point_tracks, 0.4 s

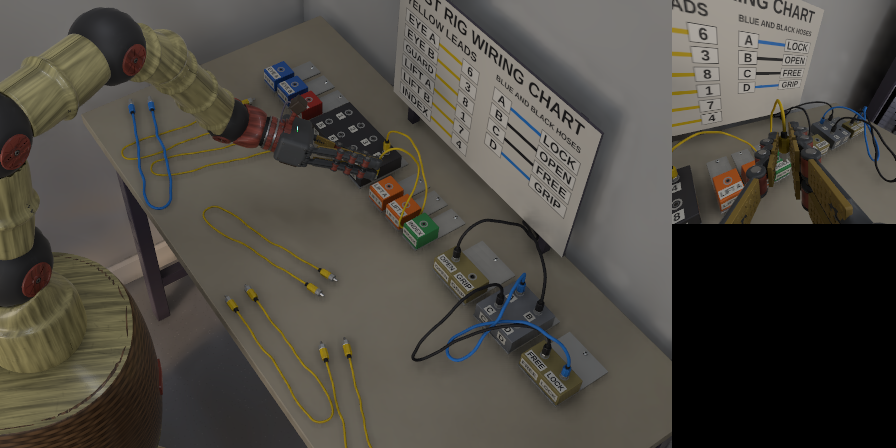R 62 -114 1769, 94 28 18, -3 62 -78, 13. Base. Camera 1502, 1 -63 -78
0: (307.4, 144.1, 1.747)
1: (367.8, 157.8, 1.781)
2: (367.7, 167.7, 1.756)
base: (0.000, 0.000, 0.000)

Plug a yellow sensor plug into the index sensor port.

0: (346.0, 184.4, 1.772)
1: (406.6, 182.9, 1.801)
2: (408.2, 190.4, 1.788)
